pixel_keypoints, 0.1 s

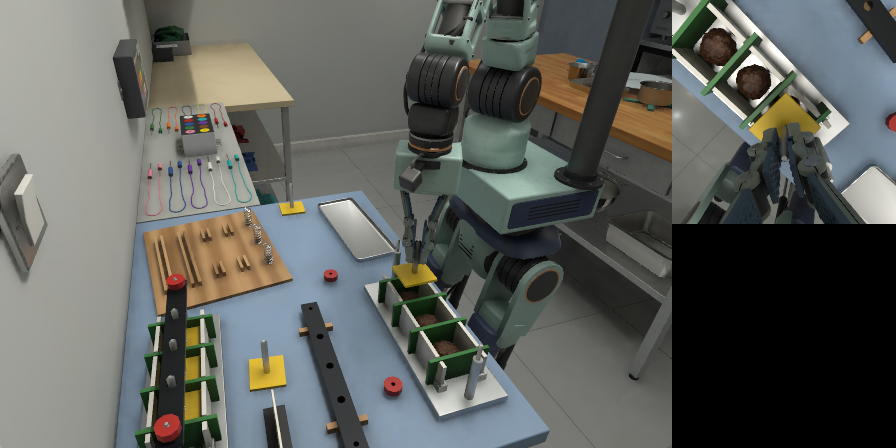R 136 44 761, -1 85 52, -98 -11 17, 9. Base. Camera 586, 1 -85 -53

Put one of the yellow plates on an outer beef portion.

R586456513585551512573549510 B500500500
